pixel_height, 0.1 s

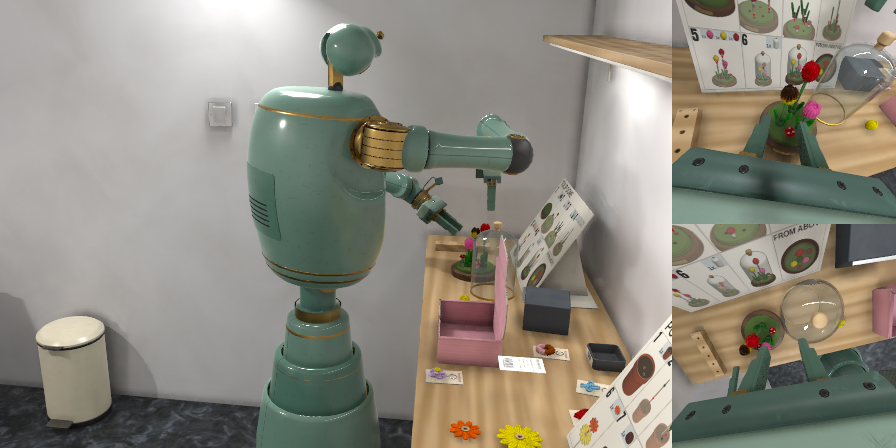R 441 518 1863, 4 100 -1, -19 -1 -98, 40. L 372 638 2008, 74 53 -41, -49 0 -87, 36. Base. Camera 765, 0 30 95, 100 0 0

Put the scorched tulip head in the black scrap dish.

R485203236501518501500 L455228127 B500500500
